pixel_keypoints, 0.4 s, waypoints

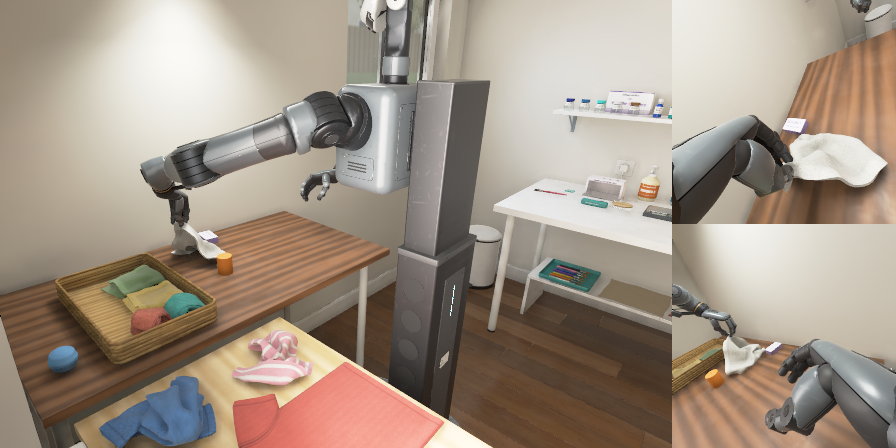R -90 -108 1566, -35 84 -42, -90 -17 40, 50, tips 17 14 124, 27 80 125, 6 81 125, -16 81 121. L -503 -6 1362, -2 93 36, 2 36 -93, 0, tips 17 -41 121, 25 -58 124, 6 -57 123, -13 -54 121. Base. Camera 1378, 2 -93 -36

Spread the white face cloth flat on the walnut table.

R487418500482458502468454499t500500500i500501500m500501500r500501500 L348417504351472501354470501t501494497i499506498m500500499r500500500 B500500500
